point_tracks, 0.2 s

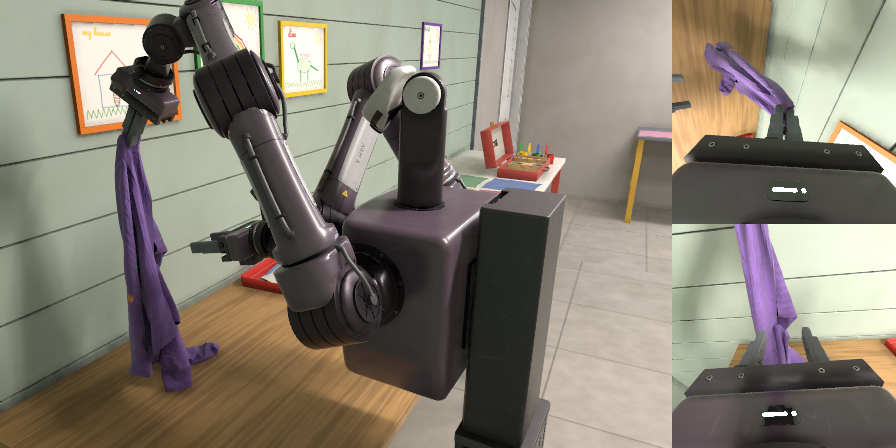R -250 36 1056, -88 7 47, 43 -28 86, 50. L -385 -160 1014, -48 72 50, -79 -61 11, 3. Base. Camera 1486, 0 -95 -31
0: (256.7, 238.1, 1.000)
1: (194.5, 247.3, 1.026)
2: (217.5, 236.1, 1.086)
10: (148.5, 82.4, 0.954)
11: (123.8, 133.5, 1.015)
12: (132.8, 140.6, 1.013)
base: (0.000, 0.000, 0.000)

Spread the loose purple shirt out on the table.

0: (256.7, 238.2, 1.000)
1: (194.4, 247.4, 1.026)
2: (217.4, 236.2, 1.086)
10: (148.2, 82.3, 0.955)
11: (124.4, 134.4, 1.015)
12: (133.2, 140.3, 1.014)
